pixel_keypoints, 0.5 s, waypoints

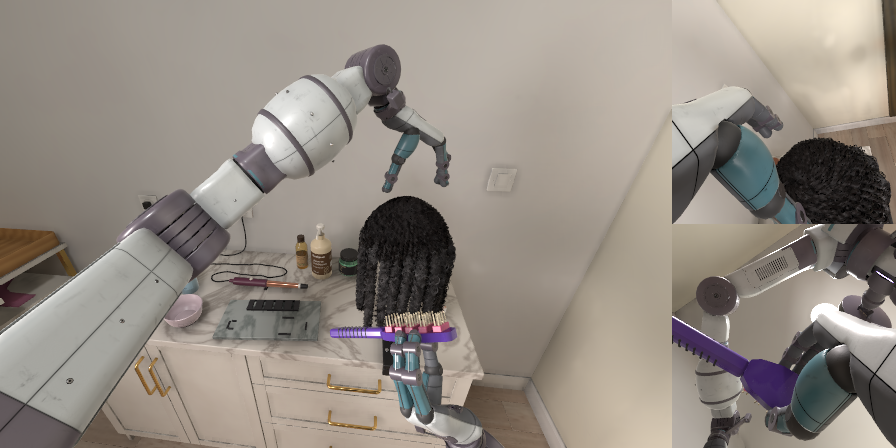R 132 189 470, -11 -97 22, -64 -11 -77, 53, tips 21 20 153, 30 93 154, 6 94 154. L 184 -96 654, 0 88 48, -95 15 -27, 119, tips 21 13 152, 30 -130 154, 6 -130 155. Base. Head 6 29. Camera 749, 0 -88 -48

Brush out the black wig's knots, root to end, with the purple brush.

R622788442603662501597658521t505547485i499468490m500482495 L585357501550443502603432501t500500501i500500500m500500500 B500500500
